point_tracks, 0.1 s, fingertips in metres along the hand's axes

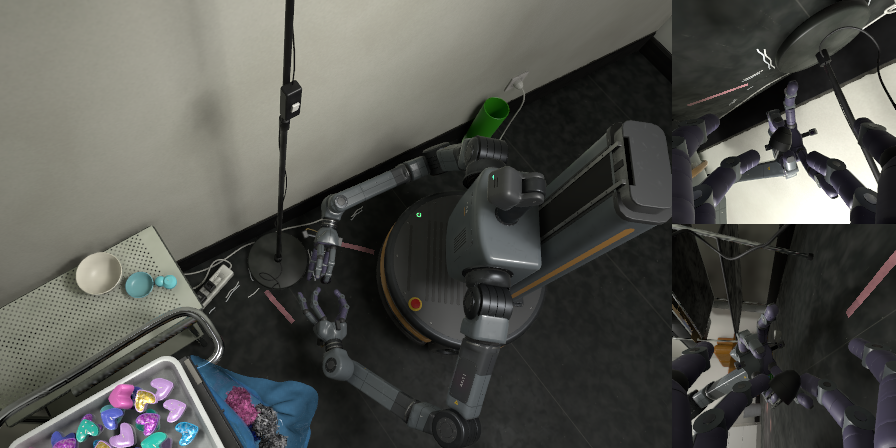R -60 189 1881, -19 96 -18, -21 14 97, 150, tips 22 -87 176, 22 82 176, -22 26 177, -22 -26 177. L -41 254 1867, -18 -80 57, -85 -17 -50, 150, tips 22 87 176, 22 -82 176, -22 -37 176, -22 37 176. Camera 1992, 11 -36 -93
0: (324.7, 243.3, 1.902)
1: (322.7, 274.9, 1.799)
2: (314.1, 276.9, 1.963)
3 thumb: (0.022, -0.087, 0.176)
4 index: (0.022, 0.082, 0.176)
5 middle: (-0.022, 0.026, 0.177)
6 ring: (-0.022, -0.026, 0.177)
10: (329.2, 325.5, 1.798)
11: (302.3, 292.2, 1.824)
12: (343.5, 297.1, 1.909)
13 thumb: (0.022, 0.087, 0.176)
14 index: (0.022, -0.082, 0.176)
15 middle: (-0.022, -0.037, 0.176)
16 ring: (-0.022, 0.037, 0.176)

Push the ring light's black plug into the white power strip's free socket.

0: (325.5, 244.9, 1.903)
1: (327.1, 277.3, 1.802)
2: (319.5, 279.0, 1.968)
5 middle: (-0.022, 0.011, 0.173)
6 ring: (-0.022, -0.012, 0.173)
10: (328.5, 327.8, 1.811)
11: (305.7, 291.8, 1.837)
12: (347.6, 299.4, 1.912)
14 index: (0.022, -0.081, 0.176)
